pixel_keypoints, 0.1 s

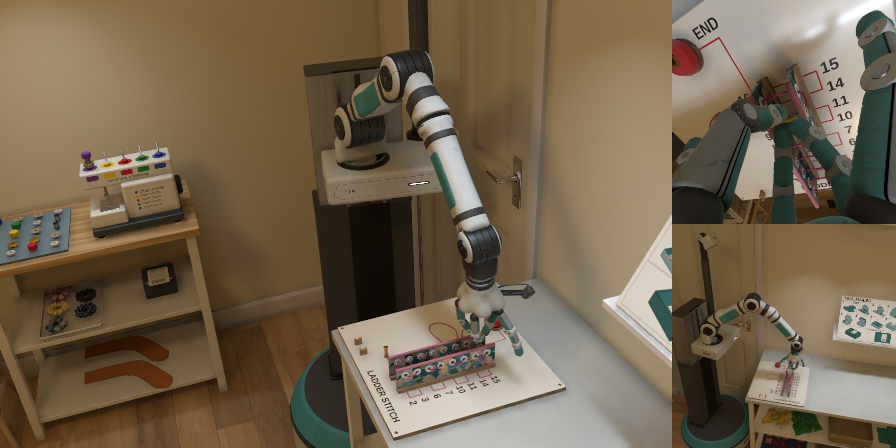R 323 241 1583, 14 80 59, -87 38 -31, 3, tips 0 -9 146, 90 -29 145, 7 8 145, -6 7 145, -91 -29 144. Base. Camera 1095, -9 -87 -48

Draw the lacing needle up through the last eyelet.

R640610500645668498638671501t500505496i500500500m495496497r504495497l502501501
